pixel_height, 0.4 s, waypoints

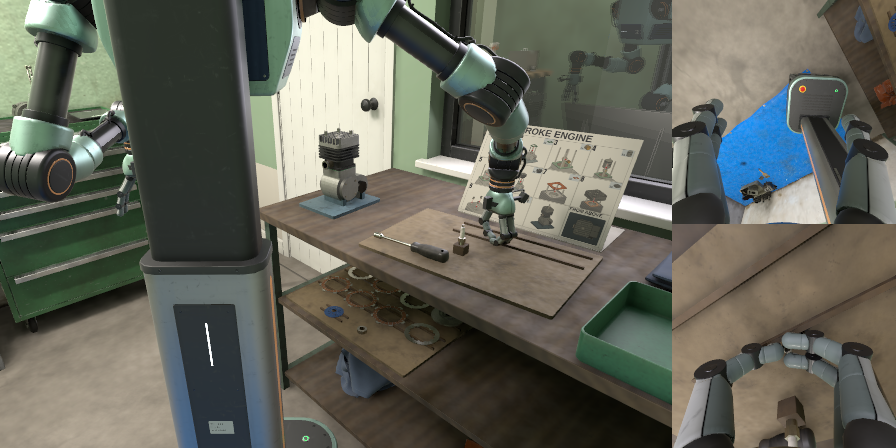R 405 524 1071, 0 100 0, 35 0 -94, 0, tips 0 -9 129, 12 6 130, -12 7 130. L -483 407 1070, 0 100 0, 100 0 -2, 126, tips 0 75 145, 12 -74 147, -12 -74 147. Base. Camera 540, -1 40 92, 100 2 0

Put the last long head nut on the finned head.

R492243015t500501500i500500500m500500500 L150208133500500500500
